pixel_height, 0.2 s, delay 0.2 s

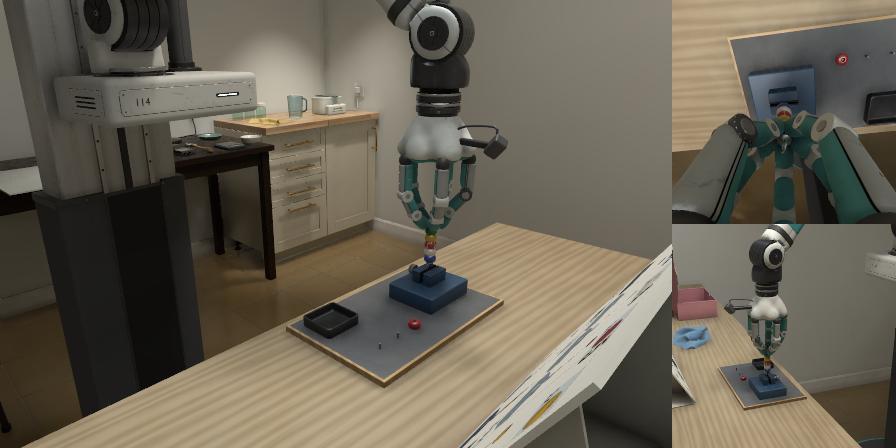R 137 231 688, 0 100 0, -96 0 28, 11, tips 0 -13 147, 13 -4 147, 8 11 147, -8 11 147, -13 -4 147. Camera 368, -1 33 94, 100 2 0

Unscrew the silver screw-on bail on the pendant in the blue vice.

R431217136500442499489t500509495i489503494m493490493r507490493l512504493
